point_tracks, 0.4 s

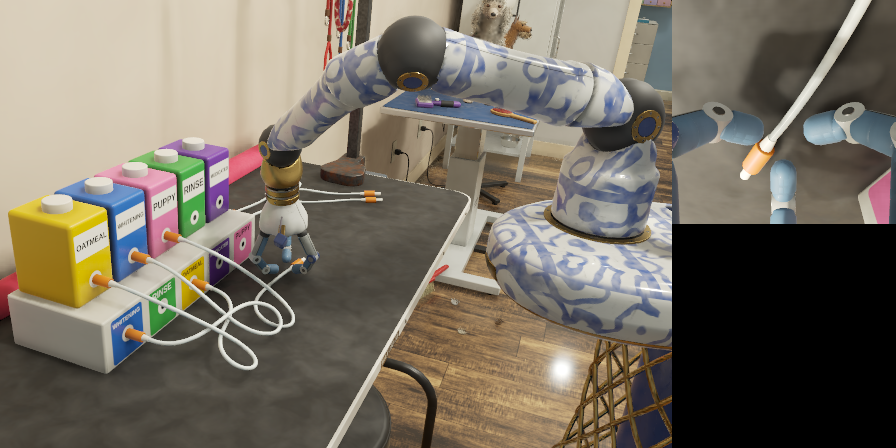R -95 84 1216, 0 87 50, -87 -24 42, 30, tips 0 -23 133, 20 11 133, -20 11 132. Base. Camera 582, 7 -91 -40
0: (282.4, 211.8, 1.156)
1: (296.1, 271.1, 1.206)
2: (273.6, 263.8, 1.227)
3: (0.000, -0.023, 0.133)
4: (0.020, 0.011, 0.133)
5: (-0.020, 0.011, 0.132)
base: (0.000, 0.000, 0.000)

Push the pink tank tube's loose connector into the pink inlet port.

0: (282.5, 217.8, 1.164)
1: (295.9, 276.5, 1.214)
2: (273.5, 269.1, 1.235)
4: (0.020, 0.012, 0.133)
5: (-0.020, 0.011, 0.133)
